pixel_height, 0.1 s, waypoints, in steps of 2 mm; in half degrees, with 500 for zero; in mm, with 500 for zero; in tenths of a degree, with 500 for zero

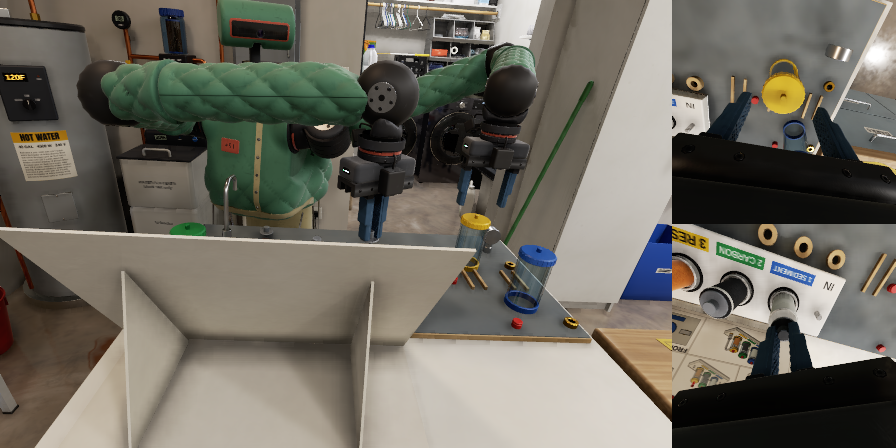R 72 253 515, 0 100 0, 85 0 52, 13. L 312 246 673, 0 100 0, 100 0 2, 74. Base. Camera 1314, 3 43 90, 100 -6 0

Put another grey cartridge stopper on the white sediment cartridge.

R369237524499500500487 L480199534500500500500 B500500500
